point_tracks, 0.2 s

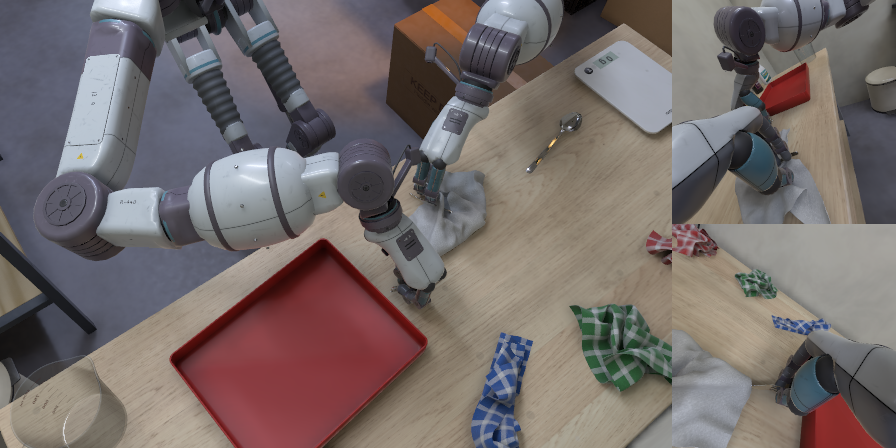R 125 103 998, -2 47 88, 61 70 -36, 0, tips 21 46 153, 30 64 154, 7 59 149. L 174 -78 1089, -7 62 78, 43 -69 59, 13, tips 21 -41 153, 30 -74 155, 6 -75 155. Base. Camera 1790, 0 -50 -87
0: (418.4, 252.9, 0.893)
1: (404.4, 278.7, 1.002)
2: (412.1, 287.3, 0.995)
3: (0.021, 0.046, 0.153)
4: (0.030, 0.064, 0.154)
5: (0.007, 0.059, 0.149)
10: (442.1, 133.7, 0.995)
11: (431.2, 175.8, 1.098)
12: (425.4, 187.1, 1.079)
13: (0.021, -0.041, 0.153)
14: (0.030, -0.074, 0.155)
15: (0.006, -0.075, 0.155)
base: (0.000, 0.000, 0.000)

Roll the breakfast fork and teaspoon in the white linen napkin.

0: (418.5, 252.7, 0.893)
1: (404.4, 278.6, 1.002)
2: (412.2, 287.2, 0.994)
3: (0.016, 0.078, 0.139)
4: (0.029, 0.052, 0.149)
5: (0.007, 0.046, 0.141)
10: (436.1, 127.0, 1.004)
11: (425.5, 172.1, 1.104)
12: (422.1, 183.1, 1.083)
15: (0.005, -0.074, 0.154)
